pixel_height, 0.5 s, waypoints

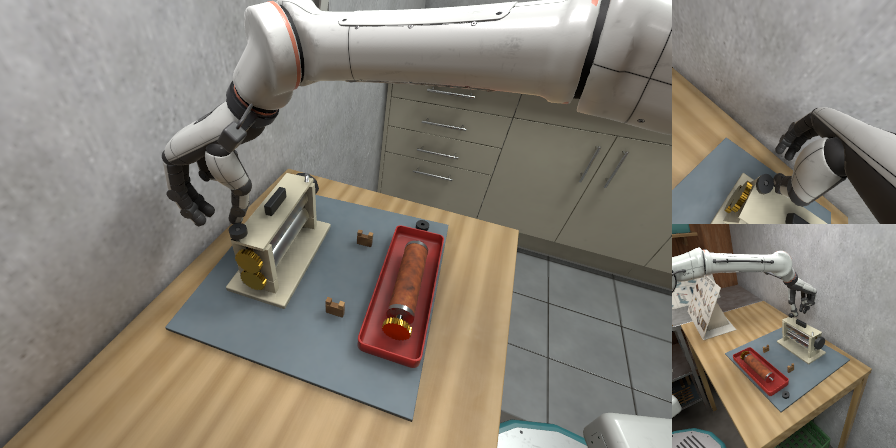R -188 367 431, 0 100 0, -96 0 29, 34, tips 15 42 175, 34 97 178, 9 97 177, -14 57 94, -30 55 84. Base. Camera 532, 0 67 74, 100 0 0

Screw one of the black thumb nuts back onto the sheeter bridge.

R228217163500500500514t505486503r500500500l500500499 B500500500
